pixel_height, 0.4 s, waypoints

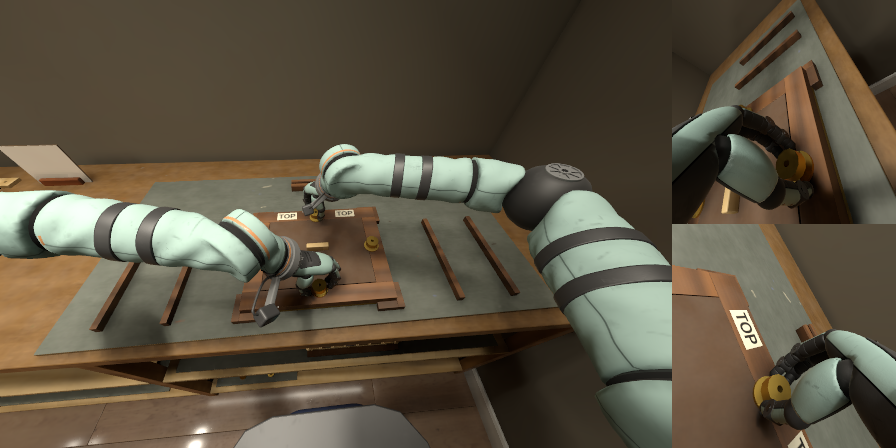R -43 407 396, 0 100 -1, -54 1 84, 21, tips 12 22 104, 20 55 105, 5 56 106. L -26 408 198, -1 100 -1, -88 -2 -47, 33, tips 13 -16 105, 20 -62 105, 5 -62 105. Base. Camera 461, 1 75 66, 100 -2 0

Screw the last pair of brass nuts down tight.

R315212054500595500485t502512497i499492498m500491497 L318285053501393499500t500500500i500500500m500500500 B500500500
